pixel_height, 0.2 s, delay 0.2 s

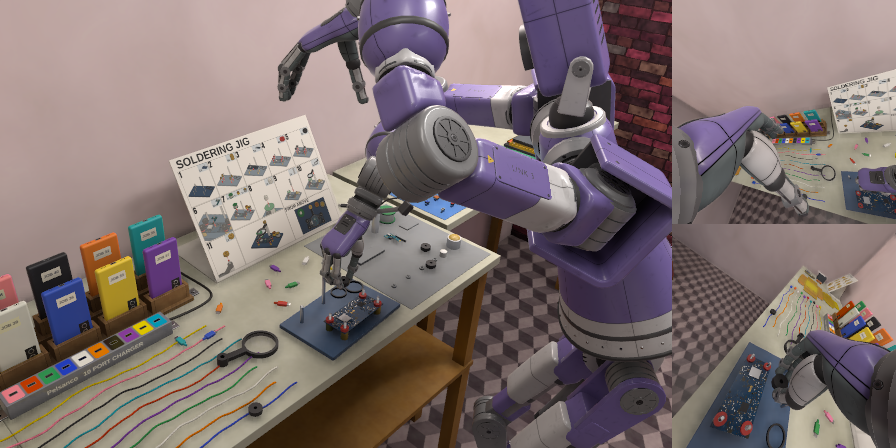R 36 772 1055, 1 100 0, -74 1 -67, 17, tips 15 30 124, 24 63 126, 6 62 125, -10 43 56. L -8 336 948, 0 100 0, 98 0 -19, 96, tips 15 12 123, 21 -106 124, 4 -106 125, -13 -107 122. Base. Camera 877, 1 52 85, 100 -3 0

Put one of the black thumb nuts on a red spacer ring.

R328302077500486500485t503509498i498491497m500498499r500501500 L324092541 B500500500
